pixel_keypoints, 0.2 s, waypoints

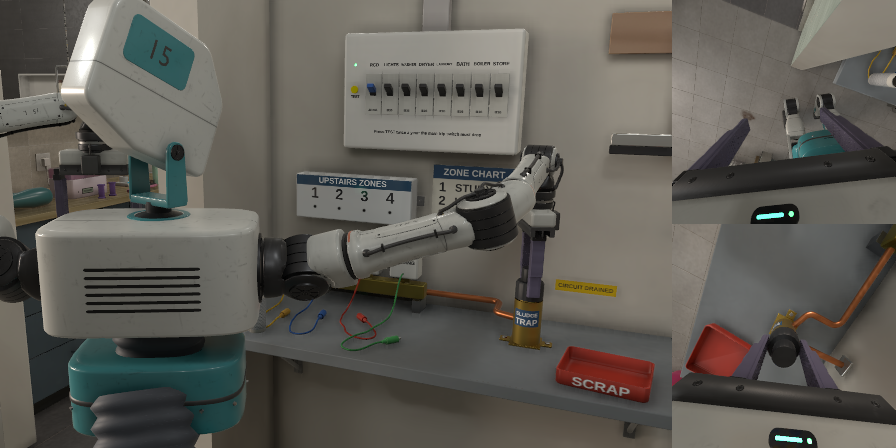R 397 128 1262, -1 98 21, 7 -20 98, 54. L -477 15 1251, -1 98 20, 100 0 8, 128. Base. Camera 501, 1 -98 -20

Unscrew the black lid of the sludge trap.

R696503499704594507679582491 L262421500 B500500500
